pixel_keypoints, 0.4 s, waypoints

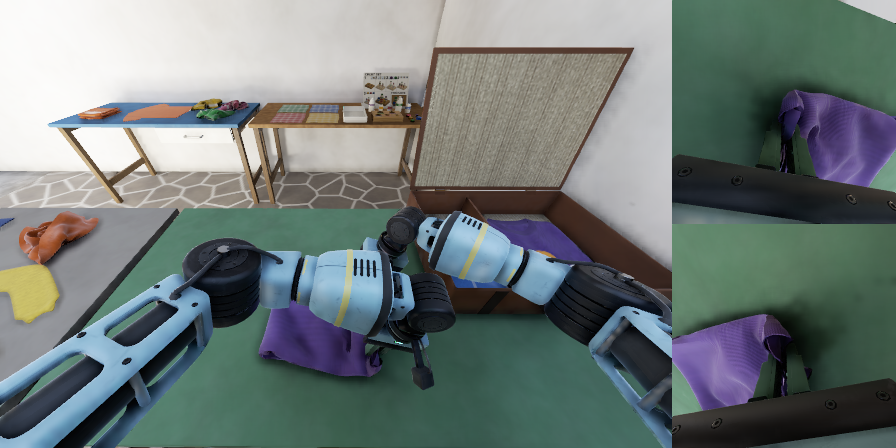R 90 146 635, -32 69 65, 94 29 16, 8. L 82 275 489, -30 72 63, -95 -28 -14, 8. Base. Head 0 41. Camera 1378, 0 -75 -66

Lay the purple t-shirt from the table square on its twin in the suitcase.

R504477338493528376501530371 L501591286486641345498643338 B500500500 E500500
